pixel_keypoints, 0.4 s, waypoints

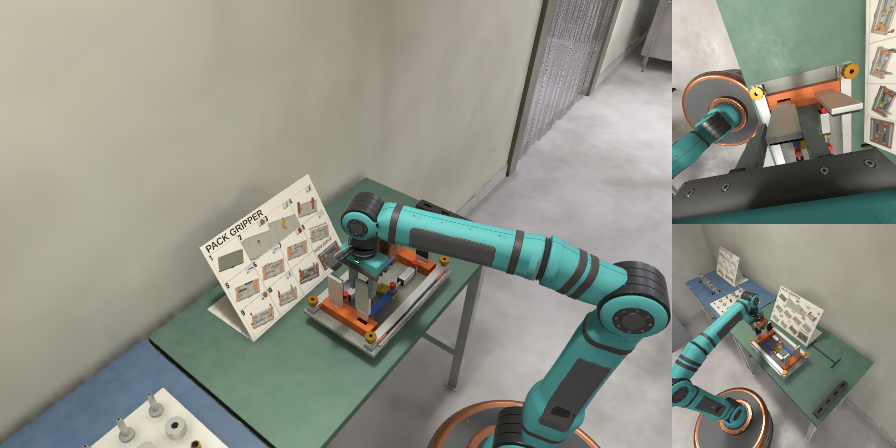R 66 156 1256, 2 77 63, -77 -39 51, 44. Base. Camera 1130, -2 -77 -63

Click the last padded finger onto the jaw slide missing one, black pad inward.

R526546508534606511518593505 B500500500
